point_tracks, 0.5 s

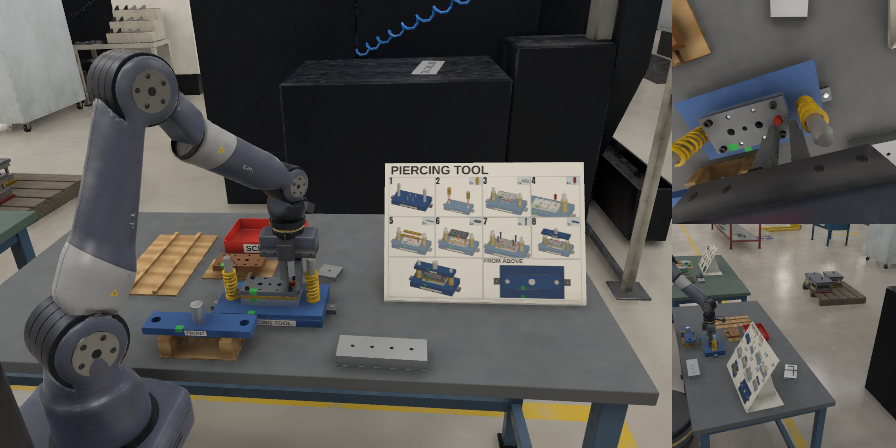R -90 123 1079, 3 90 43, 99 2 -11, 17. Base. Camera 650, -4 -90 -43
0: (287.5, 230.3, 1.028)
1: (282.7, 282.2, 1.081)
2: (300.2, 282.8, 1.077)
base: (0.000, 0.000, 0.000)

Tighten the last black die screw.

0: (285.1, 229.7, 1.029)
1: (281.8, 281.5, 1.083)
2: (298.0, 281.9, 1.079)
base: (0.000, 0.000, -0.001)
